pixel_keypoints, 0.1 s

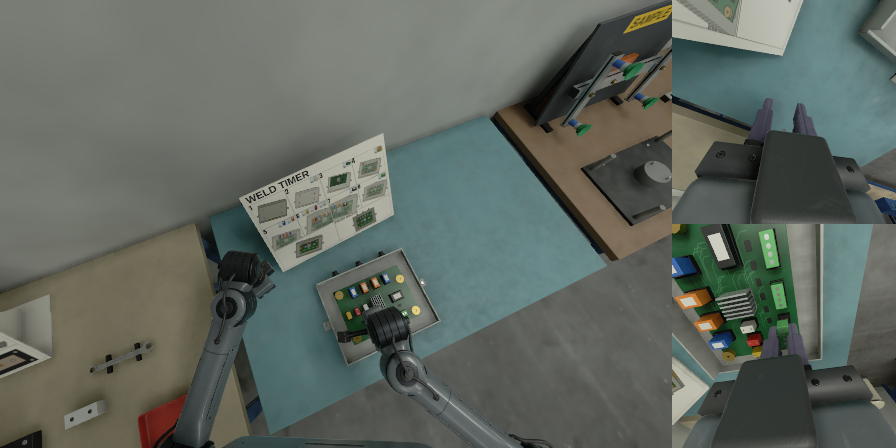R 103 284 738, 0 36 93, 39 86 -33, 14. L -203 169 768, 0 36 93, 65 71 -27, 32. Base. Camera 1714, 0 -36 -93

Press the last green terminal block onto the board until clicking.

R541654516533647511536661515 L416575500 B500500500
